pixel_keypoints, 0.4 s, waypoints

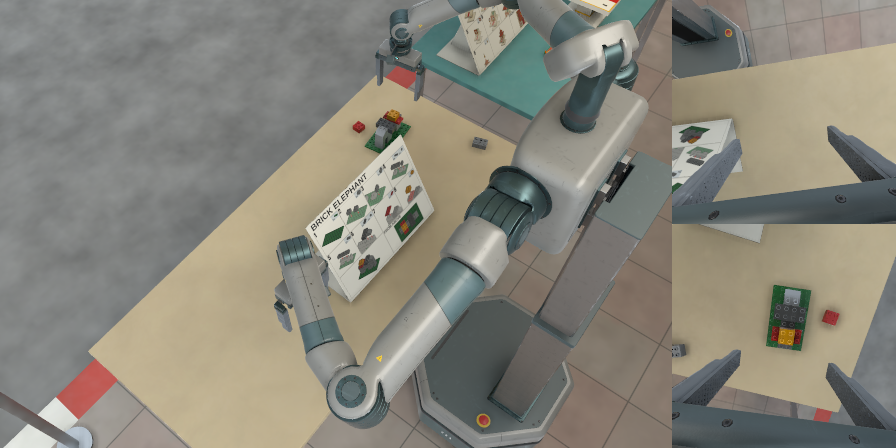R 206 -446 2034, 5 54 84, -84 -43 33, 128. L -75 205 1537, 4 54 84, -63 66 -40, 128. Base. Camera 1658, -4 -54 -84

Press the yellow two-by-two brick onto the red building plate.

done
